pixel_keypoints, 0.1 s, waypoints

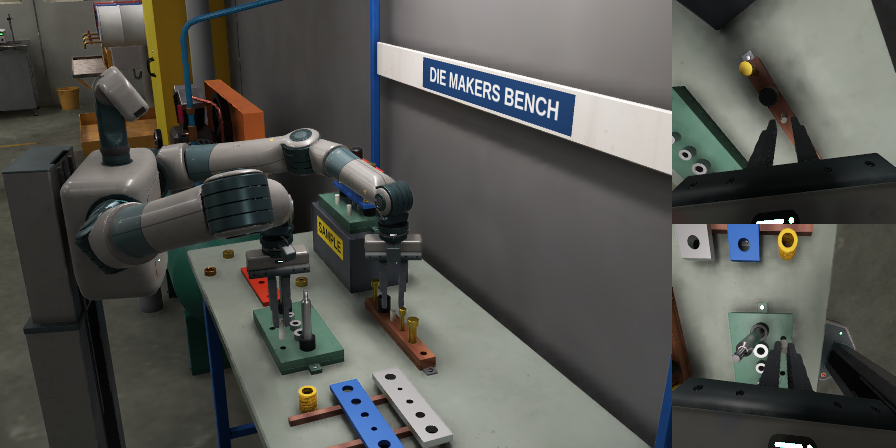R -121 211 1478, 2 93 36, -97 10 -20, 11. L 135 185 1597, 3 93 36, 100 0 -6, 27. Base. Camera 832, -2 -93 -36

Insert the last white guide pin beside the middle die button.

R442569501449642500440644501 L556546500 B501500500
